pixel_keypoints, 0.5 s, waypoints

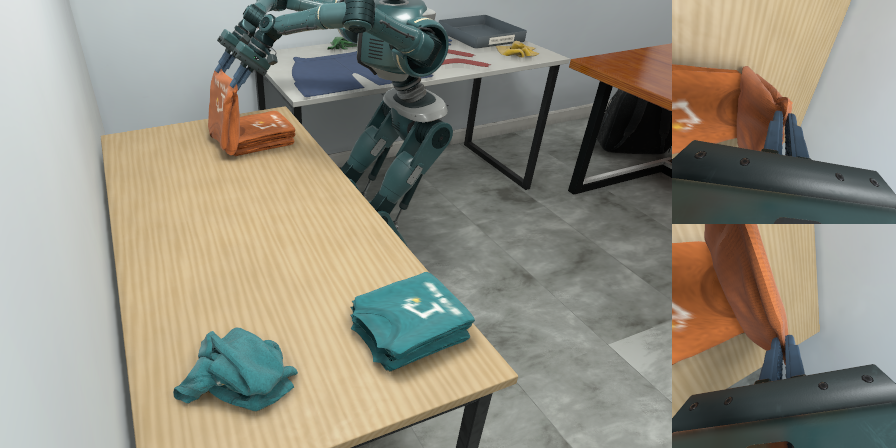R -388 -516 1777, -58 79 21, -68 -34 -65, 6. L -316 -437 1664, -57 79 21, -69 -33 -65, 6. Base. Camera 1619, 0 -82 -57

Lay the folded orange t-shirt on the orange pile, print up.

R450268570431311565427308569 L468289576445330574448334570 B500500500
